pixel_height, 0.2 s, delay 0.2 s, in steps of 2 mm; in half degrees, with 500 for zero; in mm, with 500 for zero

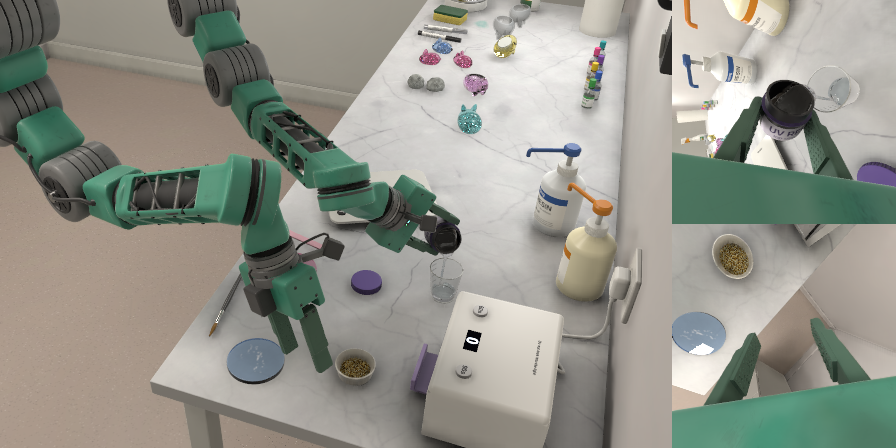R -30 705 642, 28 94 -21, 61 -34 -71, 67. L 194 738 947, 72 62 32, -52 78 -34, 52. Camera 1688, 1 60 80, 100 -1 0

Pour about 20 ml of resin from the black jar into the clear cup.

R305354492 L443234475500500500486
